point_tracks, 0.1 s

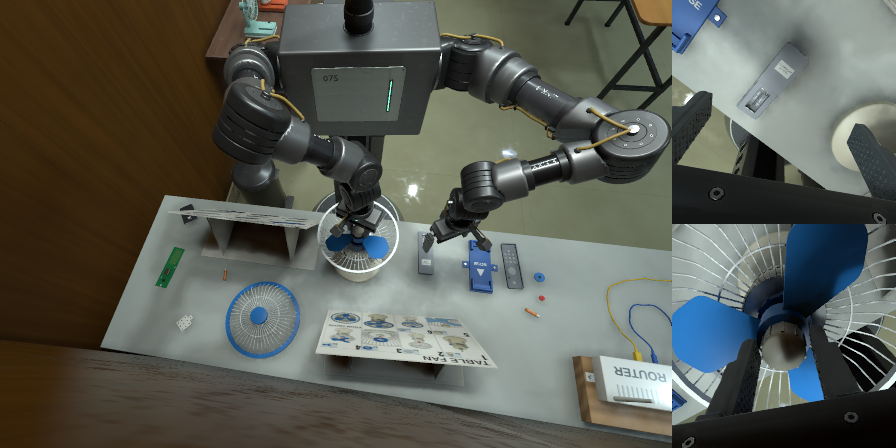R 63 16 917, 5 43 90, -88 -40 24, 40. L 308 46 918, 5 44 90, -93 35 -12, 110. Base. Camera 1095, -5 -43 -90
0: (358.3, 208.4, 0.809)
1: (367.3, 233.1, 0.910)
2: (348.0, 224.3, 0.924)
10: (456.6, 220.3, 0.810)
11: (423.7, 247.6, 0.910)
12: (464.6, 231.1, 0.926)
base: (0.000, 0.000, 0.000)

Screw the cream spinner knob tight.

0: (358.3, 208.6, 0.809)
1: (364.7, 232.0, 0.912)
2: (350.5, 225.7, 0.922)
10: (456.5, 220.4, 0.810)
11: (423.6, 247.7, 0.910)
12: (464.6, 231.2, 0.926)
